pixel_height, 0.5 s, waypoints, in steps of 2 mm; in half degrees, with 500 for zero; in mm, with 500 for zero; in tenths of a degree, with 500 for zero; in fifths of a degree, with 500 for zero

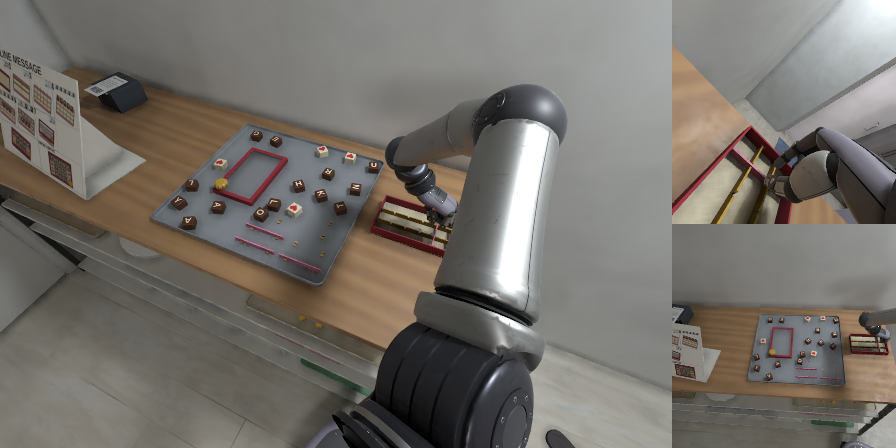R 237 576 458, 8 100 -4, 87 -9 -49, 5, tips 13 26 105, 13 50 106, 6 37 59, -8 33 52. Base. Head -46 52. Camera 1426, 0 78 62, 100 0 0

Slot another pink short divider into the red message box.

R376217432500438499501t500501500i500501500m499500503r500501502 B500500500
